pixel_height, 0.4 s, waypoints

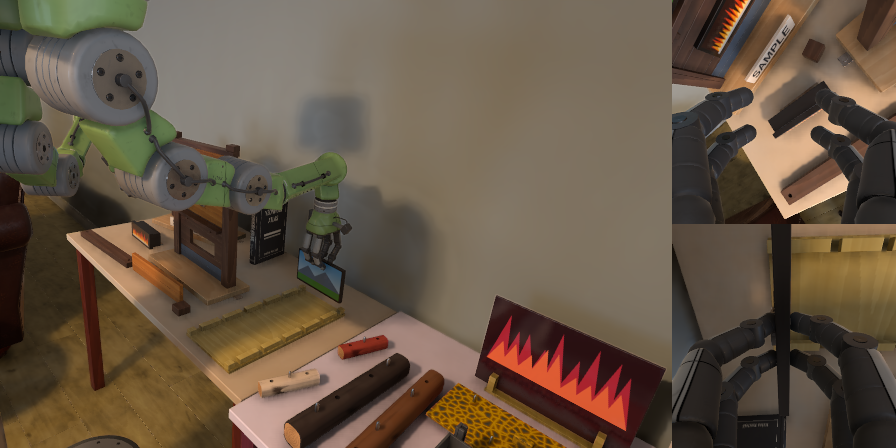R 15 501 1050, 3 100 2, -68 3 -73, 5, tips 18 -11 146, 18 10 146, -18 10 146, -18 -12 146. L -574 432 1330, 37 85 38, 16 35 -92, 51, tips 19 34 147, 18 -34 147, -18 -33 146, -18 34 147. Base. Camera 627, 4 35 94, 99 -11 0

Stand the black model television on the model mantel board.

R321252153500500500495t500517491i500476488m500477488r500522489 L141185195500500500501t500500500i500499500m500499500r500500500 B500500500
